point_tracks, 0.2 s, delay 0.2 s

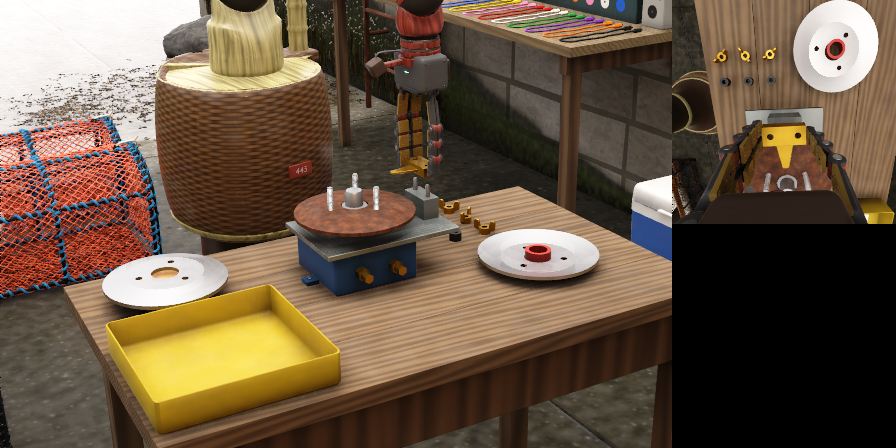R 143 -110 1729, 4 93 37, 44 32 -84, 63. Base. Camera 727, -4 -93 -37
0: (419.7, 86.8, 1.685)
1: (408.2, 150.6, 1.764)
2: (433.7, 163.7, 1.694)
base: (0.000, 0.000, 0.000)

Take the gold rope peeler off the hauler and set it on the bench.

0: (440.1, 74.8, 1.716)
1: (429.4, 138.7, 1.792)
2: (452.2, 149.6, 1.730)
